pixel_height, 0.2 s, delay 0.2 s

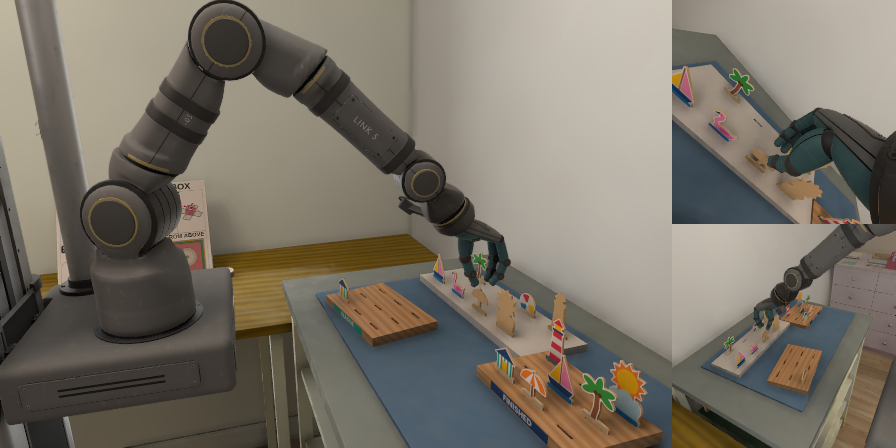R 225 317 747, 7 100 1, 96 -7 28, 14, tips 13 27 105, 17 53 105, 4 53 106. Base. Camera 396, -1 28 96, 100 4 0

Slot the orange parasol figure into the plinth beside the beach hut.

R480290056500500500489t500506500i500495500m500494500 B500500500
